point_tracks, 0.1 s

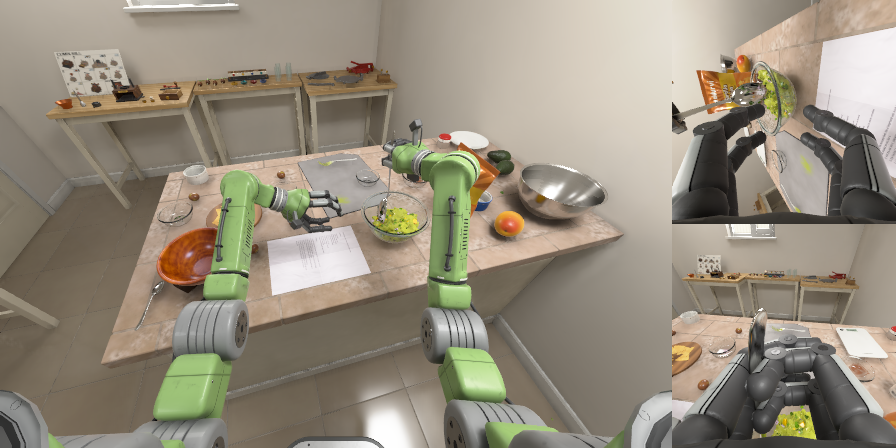R 144 -208 702, -35 -44 82, 93 -29 24, 0, tips 21 26 116, 18 -12 78, -18 -15 81, -18 19 115. L -12 -21 716, 82 24 51, -52 68 51, 42, tips 19 29 147, 18 -29 147, -18 -29 147, -18 29 147. Base. Head 0 45. Camera 647, 0 -71 -71
0: (412.6, 158.3, 0.603)
1: (383.3, 149.1, 0.700)
2: (389.6, 147.5, 0.705)
3: (0.021, 0.026, 0.116)
4: (0.018, -0.012, 0.078)
5: (-0.018, -0.015, 0.081)
6: (-0.018, 0.019, 0.115)
10: (292.4, 203.5, 0.654)
11: (325.3, 222.9, 0.732)
12: (336.5, 207.7, 0.700)
13: (0.019, 0.029, 0.147)
14: (0.018, -0.029, 0.147)
15: (-0.018, -0.029, 0.147)
16: (-0.018, 0.029, 0.147)
base: (0.000, 0.000, 0.000)
head: (0.000, 0.780)

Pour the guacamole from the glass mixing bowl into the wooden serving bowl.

0: (412.6, 144.0, 0.589)
1: (382.1, 136.3, 0.684)
2: (388.5, 134.9, 0.689)
3: (0.020, 0.032, 0.106)
4: (0.018, -0.017, 0.079)
5: (-0.018, -0.017, 0.086)
6: (-0.018, 0.026, 0.102)
10: (296.7, 211.5, 0.609)
11: (329.5, 230.4, 0.693)
12: (341.8, 214.2, 0.665)
13: (0.019, 0.028, 0.147)
16: (-0.018, 0.028, 0.147)
